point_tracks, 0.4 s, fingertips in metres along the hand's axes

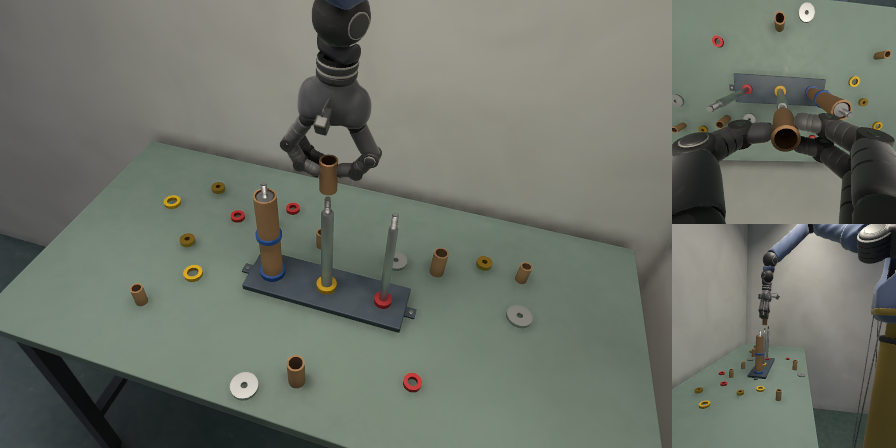R -12 -88 834, -7 69 72, -95 -27 16, 22, tips 0 -24 158, 15 20 160, -15 21 160. Base. Camera 859, 2 -71 -71
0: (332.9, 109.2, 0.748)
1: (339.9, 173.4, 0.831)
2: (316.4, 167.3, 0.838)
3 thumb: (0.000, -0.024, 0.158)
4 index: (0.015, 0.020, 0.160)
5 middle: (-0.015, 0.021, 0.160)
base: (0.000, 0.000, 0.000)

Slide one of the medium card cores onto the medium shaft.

0: (332.7, 117.2, 0.758)
1: (335.4, 179.2, 0.841)
2: (320.4, 175.3, 0.845)
3 thumb: (0.000, -0.017, 0.155)
4 index: (0.015, 0.014, 0.157)
5 middle: (-0.015, 0.015, 0.157)
